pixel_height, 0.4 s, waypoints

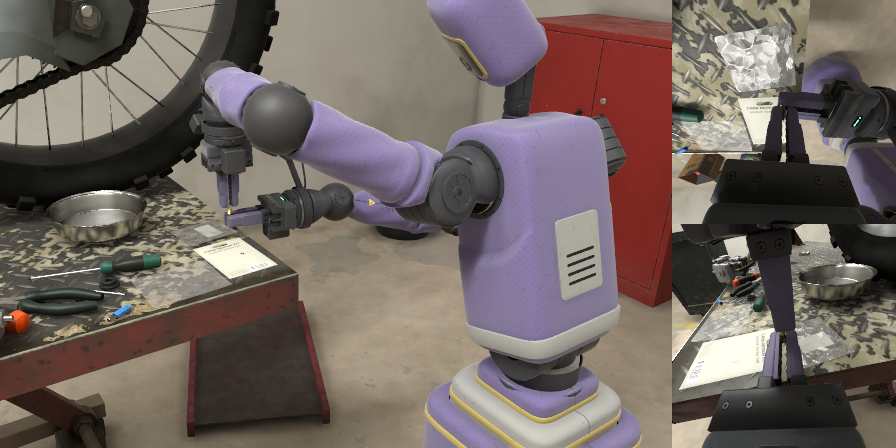R -152 417 984, -89 0 -45, -45 0 89, 5. L -158 383 986, 0 100 1, 89 0 45, 4. Camera 447, 1 39 92, 100 -2 0

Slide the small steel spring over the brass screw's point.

R232217031500500500499 L228199062499500500501
